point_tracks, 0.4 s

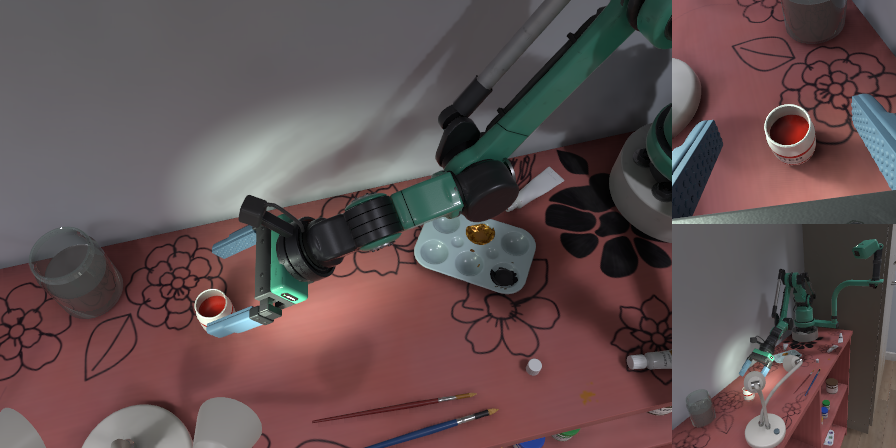R -110 61 635, -79 35 50, -4 -85 53, 76. Camera 641, -6 -53 -85
0: (317.7, 244.6, 0.574)
1: (220.5, 331.1, 0.609)
2: (225.6, 243.3, 0.660)

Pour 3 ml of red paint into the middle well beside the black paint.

0: (309.3, 252.1, 0.583)
1: (215.1, 326.8, 0.624)
2: (219.5, 259.9, 0.664)
